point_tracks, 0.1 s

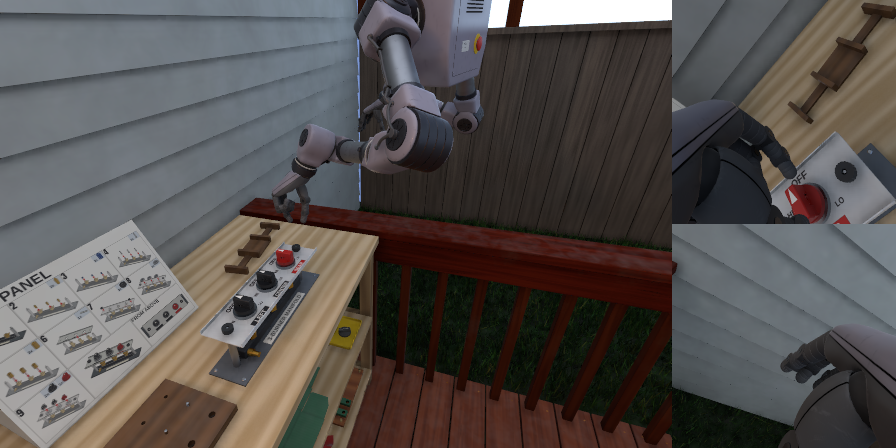R 157 -412 1534, 5 87 49, -81 -26 53, 96, tips 15 -12 123, 26 105 124, 5 106 125, -16 106 122, -40 102 103. L -111 -15 953, 14 96 26, 91 -1 -42, 18, tips 15 -23 124, 22 -69 125, 5 -43 74, -11 -40 66, -27 -38 60. Base. Camera 686, -4 -87 -49
0: (370.8, 101.0, 1.476)
1: (382.3, 130.9, 1.503)
2: (359.6, 127.9, 1.565)
3: (0.015, -0.012, 0.123)
4: (0.026, 0.105, 0.124)
5: (0.005, 0.106, 0.125)
6: (-0.016, 0.106, 0.122)
7: (-0.040, 0.102, 0.103)
10: (286.9, 173.8, 0.922)
11: (300.3, 217.2, 0.945)
12: (288.5, 217.5, 0.961)
13: (0.015, -0.023, 0.124)
14: (0.022, -0.069, 0.125)
15: (0.005, -0.043, 0.074)
16: (-0.011, -0.040, 0.066)
17: (-0.027, -0.038, 0.060)
base: (0.000, 0.000, 0.000)

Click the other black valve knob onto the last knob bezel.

0: (370.9, 100.9, 1.476)
1: (382.3, 130.8, 1.504)
2: (359.7, 127.9, 1.566)
10: (290.2, 173.7, 0.908)
11: (304.8, 216.3, 0.945)
12: (291.4, 217.5, 0.951)
13: (0.015, -0.024, 0.124)
15: (0.005, -0.044, 0.073)
